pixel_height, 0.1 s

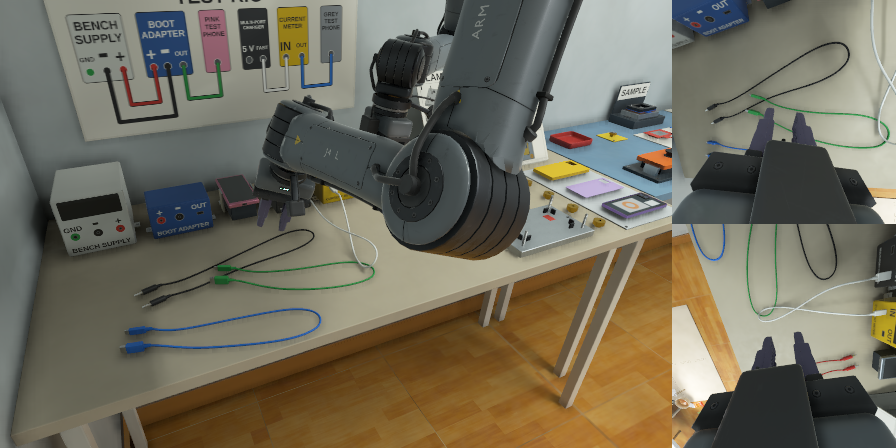R 77 366 776, -16 98 -7, -41 0 91, 29. L -112 421 705, -30 91 28, 95 29 9, 29. Base. Camera 543, 1 52 85, 100 -1 0

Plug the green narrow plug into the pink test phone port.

R373176177500500500500 L262220117493524506500 B500500500
